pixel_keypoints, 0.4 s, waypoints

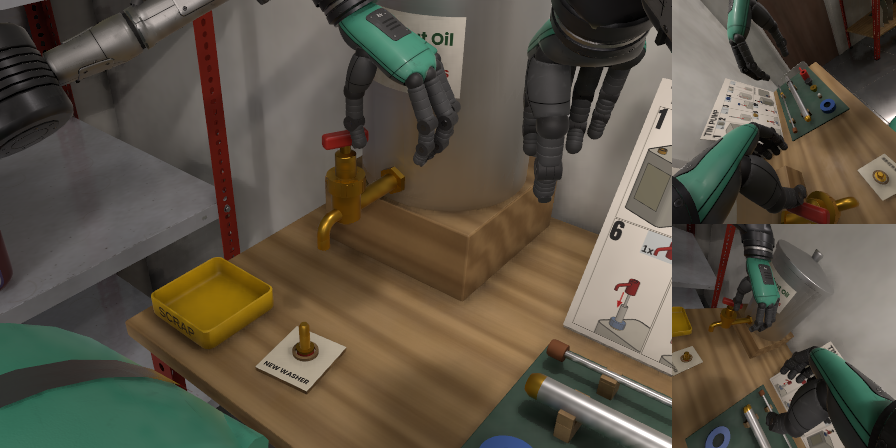R 162 -50 543, 2 84 54, 20 -53 82, 58, tips 15 10 124, 21 84 126, 4 84 125, -12 84 122, -27 86 109. L 59 -85 726, 2 84 54, -83 -29 48, 58, tips 22 -11 124, 21 -84 125, 4 -84 125, -12 -84 121, -28 -86 109. Camera 554, -2 -84 -54

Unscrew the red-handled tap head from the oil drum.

R727174502706442498701370505t500500500i500500500m500500500r500500500l500500501 L553202520523358517581380520t489499500i500500500m500500500r500501501
